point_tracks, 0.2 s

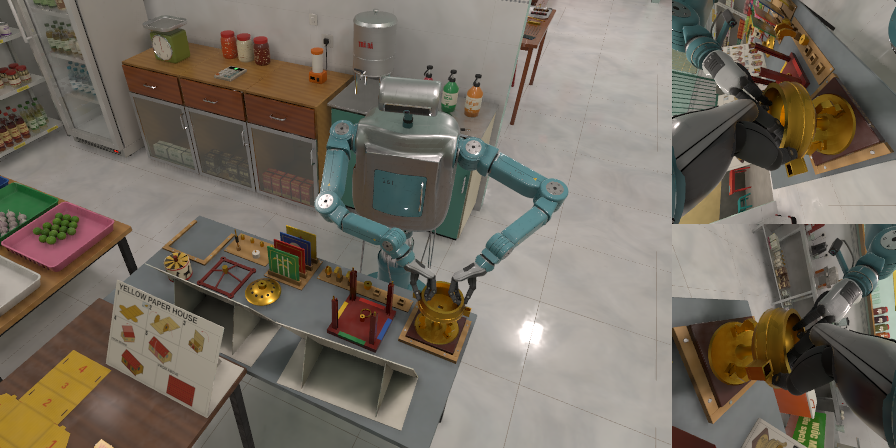R 290 246 1629, -1 98 22, 99 4 -13, 3, tips 13 37 124, 17 52 125, 4 57 126. L 422 255 1611, 0 98 22, 99 3 -13, 2, tips 16 -38 124, 23 -52 125, 4 -58 125. Base. Camera 1404, -1 -77 -64
0: (422.8, 261.8, 1.602)
1: (417.5, 295.6, 1.630)
2: (424.3, 296.0, 1.627)
3: (0.013, 0.037, 0.124)
4: (0.017, 0.052, 0.125)
5: (0.004, 0.057, 0.126)
10: (463.6, 265.0, 1.585)
11: (464.9, 299.5, 1.609)
12: (458.2, 299.2, 1.612)
13: (0.016, -0.038, 0.124)
14: (0.023, -0.052, 0.125)
15: (0.004, -0.058, 0.125)
base: (0.000, 0.000, 0.000)

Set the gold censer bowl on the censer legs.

0: (422.5, 262.2, 1.606)
1: (417.7, 296.0, 1.633)
2: (423.7, 296.4, 1.630)
3: (0.021, 0.060, 0.115)
4: (0.019, 0.037, 0.118)
5: (0.004, 0.048, 0.121)
10: (463.4, 265.8, 1.587)
11: (464.4, 300.3, 1.612)
12: (458.2, 300.0, 1.615)
13: (0.018, -0.058, 0.116)
14: (0.020, -0.037, 0.118)
15: (0.005, -0.050, 0.121)
